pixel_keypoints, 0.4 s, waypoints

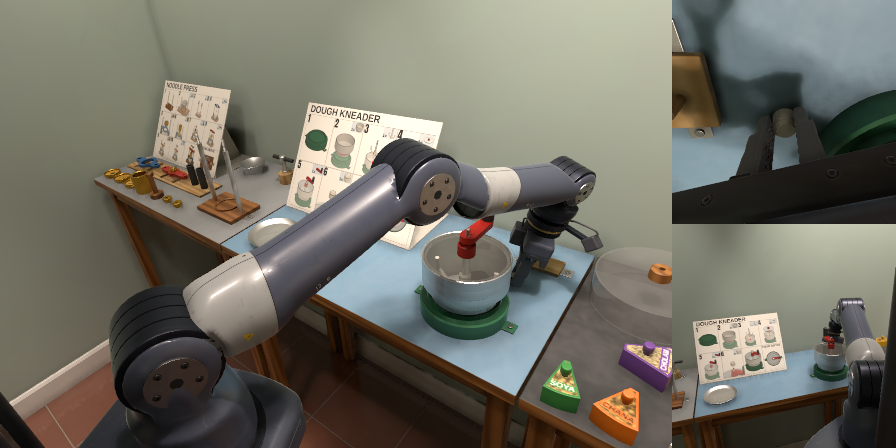R 368 104 875, -12 79 60, -38 52 -77, 22. Base. Camera 1390, -11 -84 -53

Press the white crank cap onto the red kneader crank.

R711384395683472384688480400 B500500500
